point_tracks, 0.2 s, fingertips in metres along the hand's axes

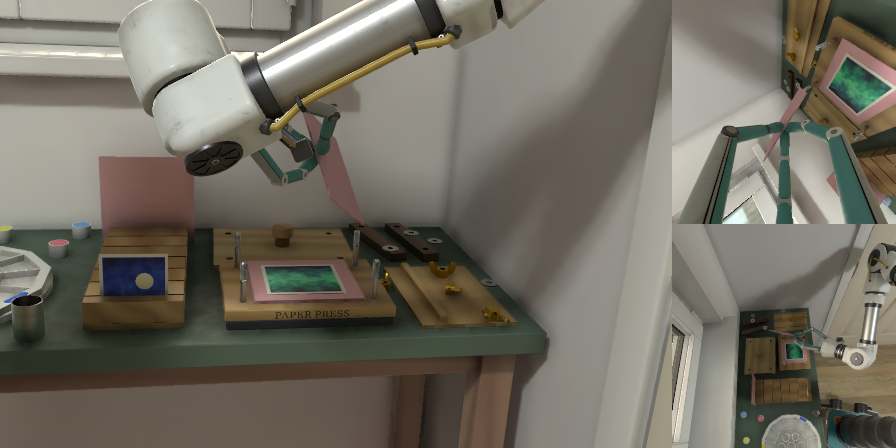R -25 -86 881, 37 18 91, -88 38 28, 0, tips 0 -6 200, 5 4 199, -5 4 200. Base. Camera 380, 5 -95 -30
0: (267.6, 118.7, 0.772)
1: (321.2, 146.4, 0.878)
2: (306.1, 153.4, 0.884)
3 thumb: (0.000, -0.006, 0.200)
4 index: (0.005, 0.004, 0.199)
5 middle: (-0.005, 0.004, 0.200)
base: (0.000, 0.000, 0.000)

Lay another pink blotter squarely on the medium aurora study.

0: (283.5, 154.7, 0.743)
1: (319.8, 163.8, 0.859)
2: (307.6, 176.3, 0.861)
3 thumb: (0.000, 0.002, 0.197)
4 index: (-0.003, -0.002, 0.196)
5 middle: (0.002, -0.002, 0.196)
